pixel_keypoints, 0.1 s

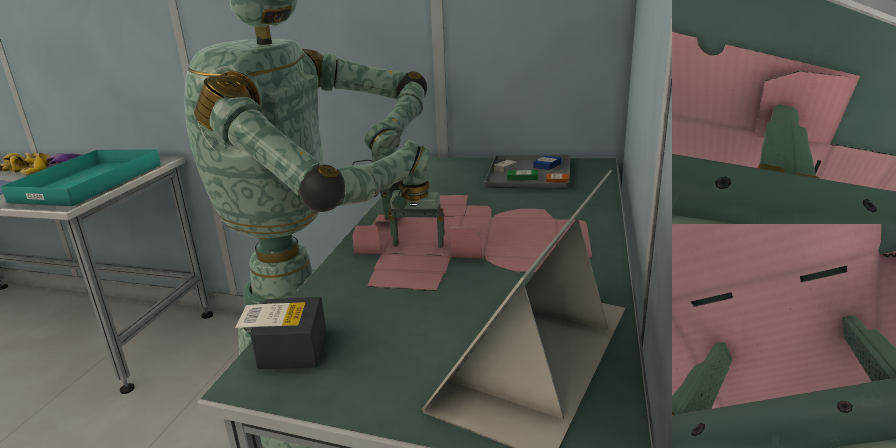R 201 43 1367, 12 92 38, -94 -2 33, 100. L 143 -25 1521, 11 92 39, 32 -40 86, 0. Base. Camera 595, -12 -92 -38

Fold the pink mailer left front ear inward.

R577460502605529501557528502 L548424501553483503550489498 B500500500
